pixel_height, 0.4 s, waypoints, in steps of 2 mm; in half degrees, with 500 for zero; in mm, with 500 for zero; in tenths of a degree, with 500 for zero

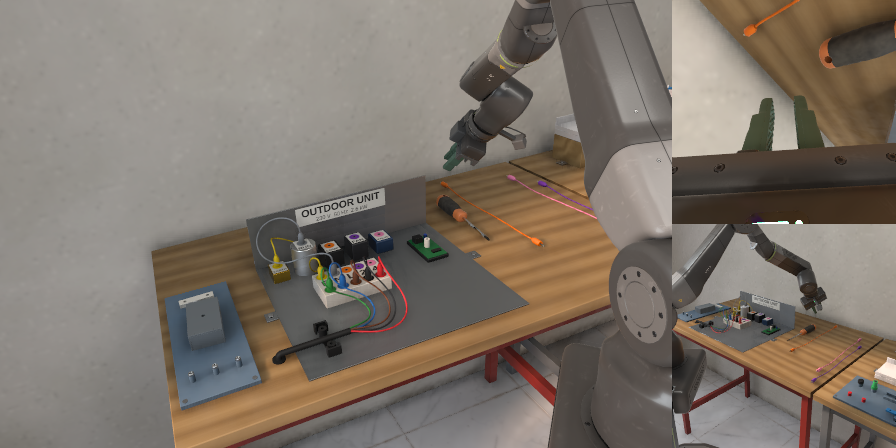R 223 438 1120, -39 74 55, -25 49 -83, 19. Base. Camera 1333, -4 46 89, 100 10 0

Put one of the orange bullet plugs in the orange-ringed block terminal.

R446159431482559536500 B500500500
